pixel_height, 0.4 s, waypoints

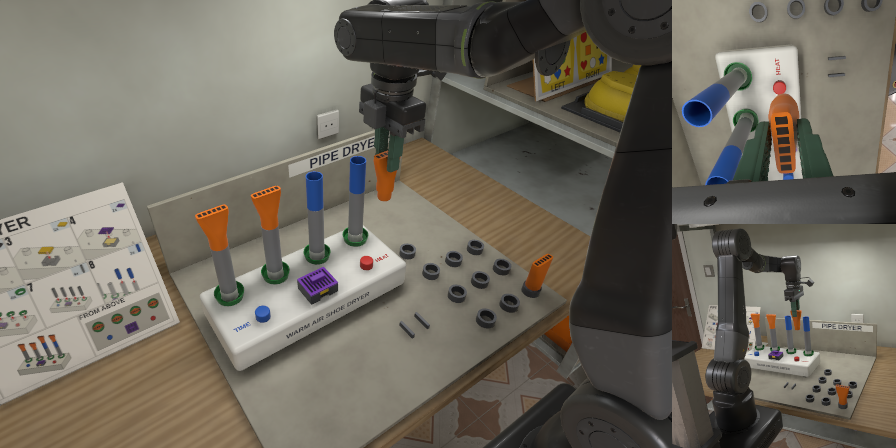R 90 407 671, 0 100 0, 56 0 -83, 22. Base. Camera 743, 0 63 77, 100 0 0

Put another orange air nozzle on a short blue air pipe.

R336131382500500501494
